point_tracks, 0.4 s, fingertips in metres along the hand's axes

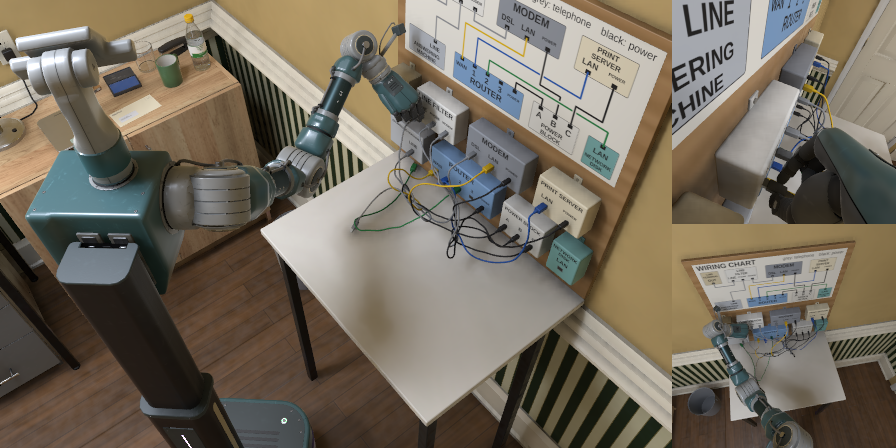R 193 -270 1503, 36 42 83, 58 60 -56, 2, tips 15 36 124, 15 62 125, 7 45 63, -11 43 56, -22 42 51. Base. Camera 1248, -8 -64 -76
0: (400.1, 83.7, 1.403)
1: (410.4, 111.4, 1.509)
2: (416.3, 115.9, 1.497)
3 thumb: (0.015, 0.036, 0.124)
4 index: (0.015, 0.062, 0.125)
5 middle: (0.007, 0.045, 0.063)
6 ring: (-0.011, 0.043, 0.056)
7 little: (-0.022, 0.042, 0.051)
base: (0.000, 0.000, 0.000)

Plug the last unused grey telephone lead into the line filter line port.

0: (399.9, 83.8, 1.403)
1: (409.0, 110.4, 1.512)
2: (417.4, 116.9, 1.494)
3 thumb: (0.015, 0.029, 0.124)
4 index: (0.015, 0.067, 0.125)
5 middle: (0.007, 0.044, 0.069)
6 ring: (-0.010, 0.041, 0.061)
7 little: (-0.022, 0.040, 0.056)
